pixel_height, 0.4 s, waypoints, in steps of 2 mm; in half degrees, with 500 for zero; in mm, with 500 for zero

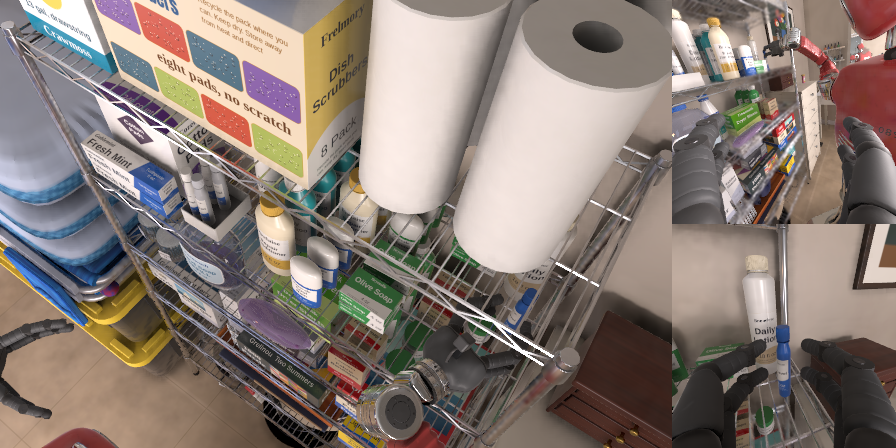R 274 790 357, 79 9 61, 61 0 -79, 38, tips 18 -27 147, 18 27 147, -18 27 147, -18 -27 147. L -471 959 337, 100 7 -6, -7 19 -98, 126, tips 18 74 147, 18 -74 147, -18 -74 147, -18 74 147. Camera 2108, 2 83 56, 100 -2 0

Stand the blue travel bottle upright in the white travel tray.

R523303658499500499497t500502500i500498500m500498500r500502500
